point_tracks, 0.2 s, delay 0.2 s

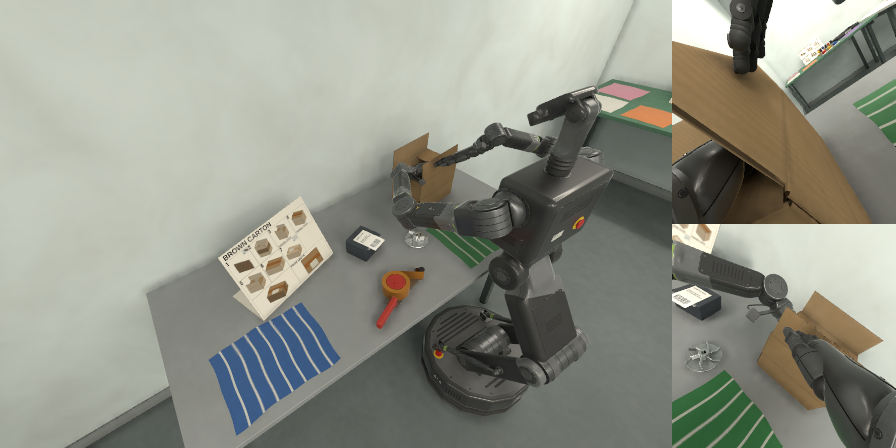R 528 -213 1413, -3 85 53, -81 -33 48, 30, tips 56 104 75, 27 144 97, 3 154 101, -18 145 97, -40 123 85. L 447 -210 1596, 41 46 79, -66 75 -9, 30, tips 54 -104 74, 27 -144 97, 4 -154 101, -17 -145 97, -39 -120 88. Base. Camera 1876, -8 -74 -67
0: (462.4, 147.4, 1.350)
1: (461.5, 175.6, 1.401)
2: (450.2, 172.7, 1.425)
3: (0.056, 0.104, 0.075)
4: (0.027, 0.144, 0.097)
5: (0.003, 0.154, 0.101)
6: (-0.018, 0.145, 0.097)
7: (-0.040, 0.123, 0.085)
10: (420.7, 165.9, 1.501)
11: (422.4, 184.2, 1.594)
12: (428.9, 176.7, 1.598)
13: (0.054, -0.104, 0.074)
14: (0.027, -0.144, 0.097)
15: (0.004, -0.154, 0.101)
16: (-0.017, -0.145, 0.097)
17: (-0.039, -0.120, 0.088)
base: (0.000, 0.000, 0.000)

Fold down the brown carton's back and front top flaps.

0: (467.1, 147.6, 1.335)
1: (466.5, 176.2, 1.385)
2: (454.9, 173.3, 1.410)
3: (0.056, 0.103, 0.075)
4: (0.027, 0.143, 0.098)
5: (0.004, 0.153, 0.102)
10: (421.3, 165.4, 1.499)
11: (423.0, 183.8, 1.591)
12: (429.7, 176.1, 1.595)
13: (0.062, -0.101, 0.073)
15: (0.004, -0.153, 0.102)
16: (-0.018, -0.144, 0.098)
17: (-0.040, -0.123, 0.085)
